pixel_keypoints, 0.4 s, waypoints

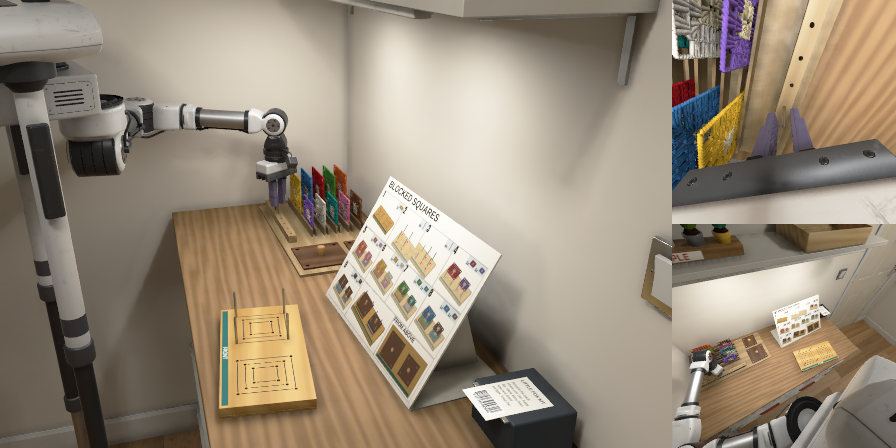R -163 -66 1813, 0 92 38, -67 29 -69, 18. Base. Camera 702, 0 -92 -38

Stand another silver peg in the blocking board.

R440403500444462497438465503 B500500500
